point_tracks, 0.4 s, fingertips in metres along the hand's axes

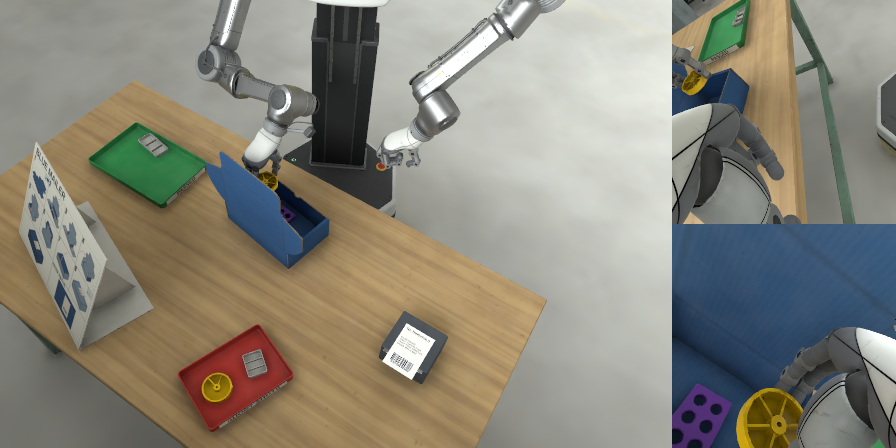R -193 -116 1473, -4 58 81, -69 57 -44, 60, tips 12 10 134, 26 86 135, 7 86 135, -11 46 60. L 174 -161 1493, 14 61 78, 98 5 -21, 21, tips 15 -25 122, 17 -77 123, 7 -47 80, -11 -44 71. Base. Camera 2052, 4 -59 -81
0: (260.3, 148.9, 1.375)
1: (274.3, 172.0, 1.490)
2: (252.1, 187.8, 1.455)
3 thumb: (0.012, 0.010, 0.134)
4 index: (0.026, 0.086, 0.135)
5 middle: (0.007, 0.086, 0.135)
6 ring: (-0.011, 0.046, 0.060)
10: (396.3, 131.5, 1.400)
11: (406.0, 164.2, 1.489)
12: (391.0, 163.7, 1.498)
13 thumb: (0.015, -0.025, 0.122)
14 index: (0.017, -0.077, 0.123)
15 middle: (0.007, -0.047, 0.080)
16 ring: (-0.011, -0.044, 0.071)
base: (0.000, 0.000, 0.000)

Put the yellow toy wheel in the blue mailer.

0: (283.2, 175.2, 1.338)
1: (293.8, 198.6, 1.449)
2: (275.8, 212.4, 1.420)
3 thumb: (0.013, 0.026, 0.133)
4 index: (0.025, 0.079, 0.135)
5 middle: (0.007, 0.079, 0.134)
6 ring: (-0.011, 0.046, 0.061)
10: (396.3, 131.4, 1.400)
11: (406.1, 164.1, 1.489)
12: (391.1, 163.7, 1.498)
13 thumb: (0.016, -0.024, 0.122)
15 middle: (0.007, -0.047, 0.079)
